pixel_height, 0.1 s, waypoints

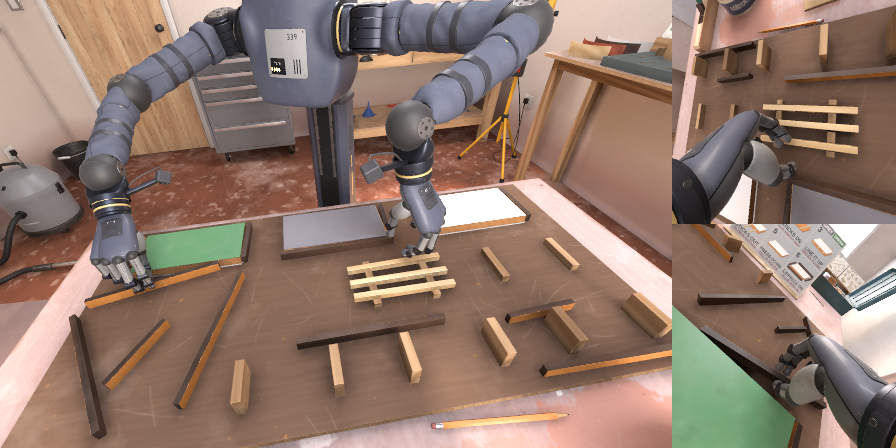R -408 445 404, 5 99 -13, 35 -14 -93, 13, tips 15 33 124, 23 61 125, 6 61 125, -10 40 66, -21 39 60. L 99 405 440, -31 90 30, -66 -43 62, 31, tips 15 -24 124, 23 -70 126, 6 -69 125, -10 -40 66, -21 -39 60. Base. Camera 482, -4 63 78, 100 6 0

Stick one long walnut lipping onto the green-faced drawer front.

R147280033501500500493t500504500i500495500m500496500r500500500l501500500 L399240078500499500499t500500501i500500500m500500500l500500500 B500500499
